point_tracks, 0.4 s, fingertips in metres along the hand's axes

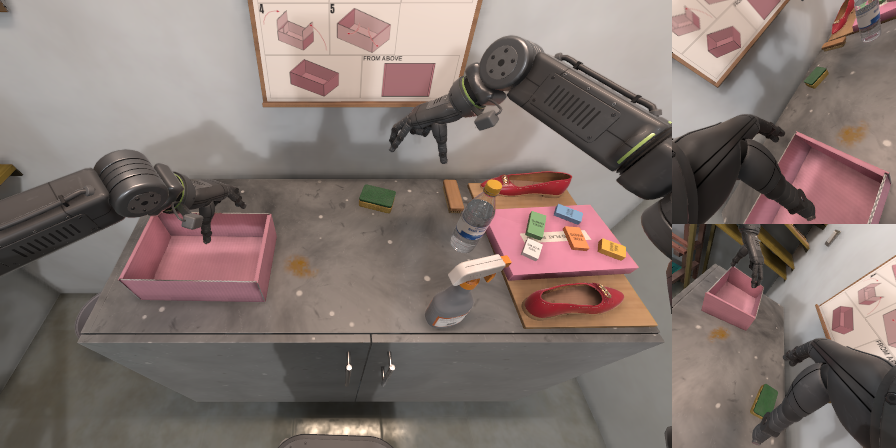R 159 -139 598, 0 62 78, -91 -33 27, 81, tips 13 -10 103, 20 89 104, 5 90 105, -8 34 56, -18 33 50. L -218 -7 601, 0 62 78, -45 70 -56, 81, tips 13 10 103, 20 -89 104, 5 -90 106, -8 -34 56, -18 -32 50. Base. Head 2 51. Camera 1466, 0 -62 -78
0: (432.3, 91.6, 0.504)
1: (443.3, 158.0, 0.584)
2: (392.4, 144.1, 0.611)
3 thumb: (0.013, -0.010, 0.103)
4 index: (0.020, 0.089, 0.104)
5 middle: (0.005, 0.090, 0.105)
6 ring: (-0.008, 0.034, 0.056)
7 little: (-0.018, 0.033, 0.050)
10: (202.5, 173.0, 0.507)
11: (205.6, 238.1, 0.573)
12: (239.2, 202.2, 0.629)
13 thumb: (0.013, 0.010, 0.103)
14 index: (0.020, -0.089, 0.104)
15 middle: (0.005, -0.090, 0.106)
16 ring: (-0.008, -0.034, 0.056)
17 little: (-0.018, -0.032, 0.050)
base: (0.000, 0.000, 0.000)
head: (0.027, 0.894)

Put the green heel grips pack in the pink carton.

0: (432.9, 91.6, 0.504)
1: (443.8, 158.0, 0.584)
2: (392.9, 144.2, 0.611)
4 index: (0.020, 0.089, 0.105)
5 middle: (0.006, 0.090, 0.105)
10: (202.7, 173.1, 0.507)
11: (205.8, 238.2, 0.573)
12: (239.3, 202.3, 0.629)
13 thumb: (0.013, 0.010, 0.104)
14 index: (0.020, -0.090, 0.105)
15 middle: (0.006, -0.089, 0.105)
17 little: (-0.018, -0.033, 0.050)
base: (0.017, -0.116, 0.003)
head: (0.028, 0.893)
